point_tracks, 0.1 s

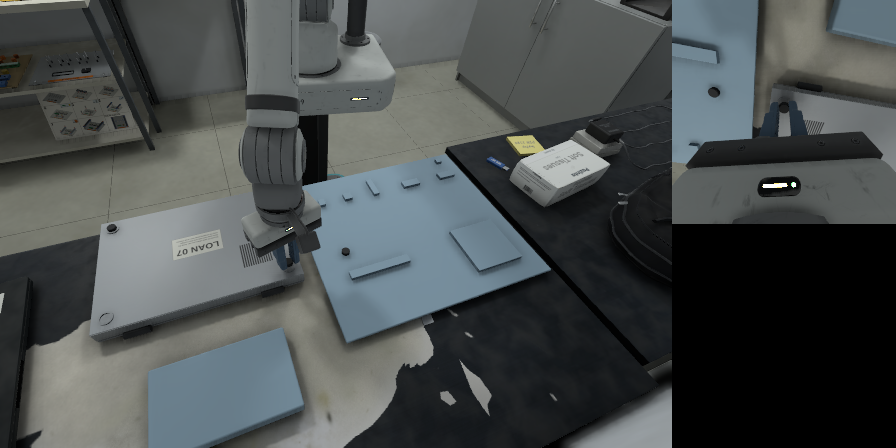R -83 60 577, -3 65 76, -81 42 -40, 14. Base. Camera 536, 3 -65 -76
0: (280.7, 210.8, 0.486)
1: (295.5, 253.3, 0.584)
2: (278.4, 262.3, 0.570)
base: (0.000, 0.000, 0.000)

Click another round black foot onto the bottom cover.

0: (280.8, 211.1, 0.488)
1: (293.9, 254.3, 0.584)
2: (280.2, 261.6, 0.573)
base: (0.000, 0.000, -0.001)
